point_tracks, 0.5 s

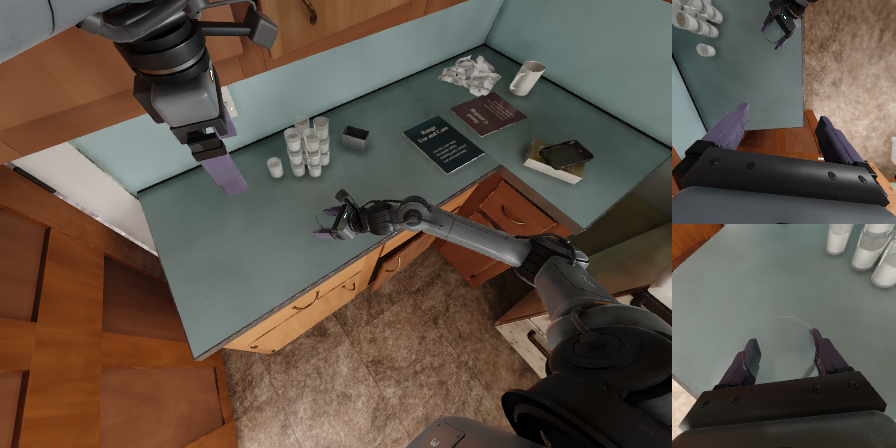R -38 -3 771, -73 5 68, 38 -81 45, 69. L -147 -94 345, 2 45 89, 30 85 -43, 94. Base. Camera 729, 0 -49 -87
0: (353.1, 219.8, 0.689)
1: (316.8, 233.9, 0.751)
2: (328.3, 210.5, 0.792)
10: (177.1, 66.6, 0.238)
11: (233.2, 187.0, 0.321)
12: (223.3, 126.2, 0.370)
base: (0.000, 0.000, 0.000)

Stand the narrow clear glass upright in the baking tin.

0: (360.1, 208.5, 0.629)
1: (320.7, 223.5, 0.693)
2: (331.6, 201.3, 0.729)
